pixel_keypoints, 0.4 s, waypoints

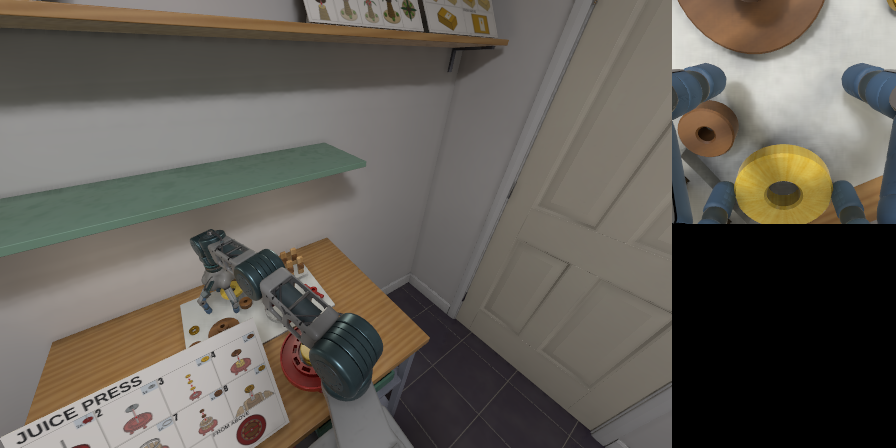R -406 277 903, 0 83 55, -73 -38 57, 117, tips 0 -67 158, 67 0 158, 0 69 158, -70 0 157. Base. Camera 782, 0 -83 -56

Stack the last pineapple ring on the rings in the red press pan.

R386574415396633405396594433t500500499i501500499m500494500r506500500 B500500500
